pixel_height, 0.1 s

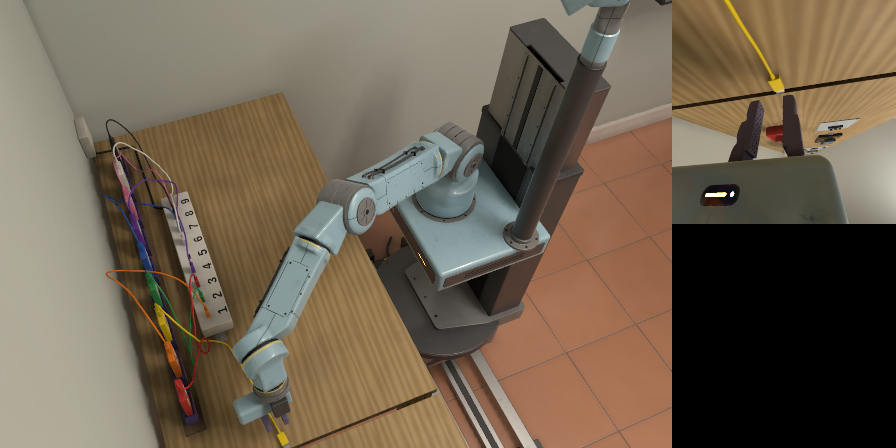R -101 1249 446, 16 94 -30, 90 -1 44, 24. Base. Camera 1303, 0 80 60, 100 0 0

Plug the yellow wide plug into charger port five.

R281419051499496500500 B500500500
